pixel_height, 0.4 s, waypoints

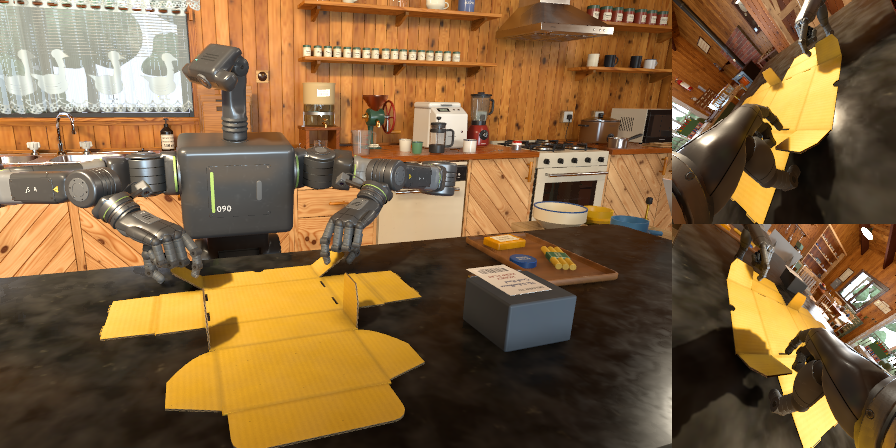R -290 322 791, 25 97 -7, 92 -26 -28, 42, tips 15 8 118, 15 86 119, 6 43 75, -10 40 66, -21 39 59. L 8 323 887, -16 97 -21, 58 26 77, 42, tips 15 -8 118, 15 -86 119, 6 -43 75, -10 -40 66, -21 -39 59. Base. Camera 353, 0 27 96, 100 -1 0

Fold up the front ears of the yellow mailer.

R197263051500500500501t501501500m500500500r500500500l500500500 L320252050500500500499t500500500m500500500r500500500l500500500 B500500500
